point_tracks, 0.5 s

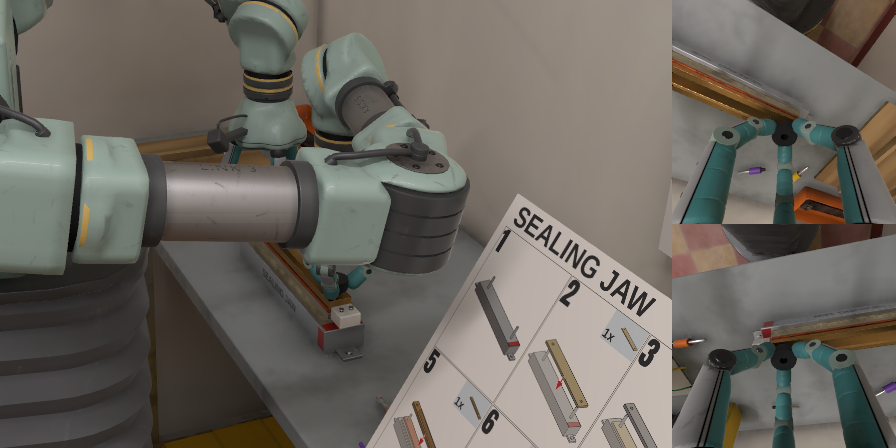R 0 62 1257, -4 89 44, 23 -42 88, 23, tips 0 -20 146, 17 9 146, -17 9 145. L -88 -22 1415, -4 90 44, -99 -9 10, 23, tips 0 19 146, 15 -10 146, -18 -9 146. Base. Camera 688, 4 -90 -44
0: (339.3, 180.3, 1.204)
1: (330.2, 286.8, 1.238)
2: (339.1, 269.0, 1.276)
3: (0.000, -0.020, 0.146)
4: (0.017, 0.009, 0.146)
5: (-0.017, 0.009, 0.145)
10: (266.6, 116.4, 1.362)
11: (249.0, 204.2, 1.417)
12: (282.2, 207.1, 1.413)
13: (0.000, 0.019, 0.146)
14: (0.015, -0.010, 0.146)
15: (-0.018, -0.009, 0.146)
base: (0.000, 0.000, 0.000)

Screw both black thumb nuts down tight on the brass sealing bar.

0: (340.4, 177.1, 1.203)
1: (338.2, 281.3, 1.243)
2: (332.9, 268.4, 1.269)
3: (0.000, -0.021, 0.146)
4: (0.018, 0.009, 0.146)
5: (-0.018, 0.009, 0.146)
10: (266.5, 113.5, 1.361)
11: (253.9, 204.0, 1.410)
12: (276.9, 201.7, 1.418)
13: (0.000, 0.021, 0.146)
14: (0.016, -0.010, 0.146)
15: (-0.019, -0.010, 0.146)
